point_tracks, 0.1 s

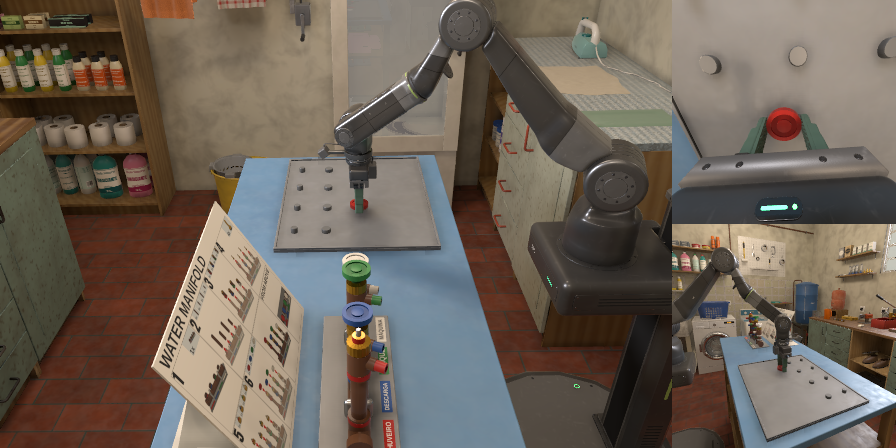R 60 -54 1527, 3 85 52, 1 -52 85, 47. Base. Camera 791, -3 -85 -52
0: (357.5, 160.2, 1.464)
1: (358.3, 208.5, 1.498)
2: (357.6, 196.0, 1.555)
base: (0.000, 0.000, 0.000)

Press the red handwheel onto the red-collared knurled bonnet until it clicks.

0: (357.2, 153.8, 1.431)
1: (358.0, 202.4, 1.469)
2: (357.4, 191.6, 1.518)
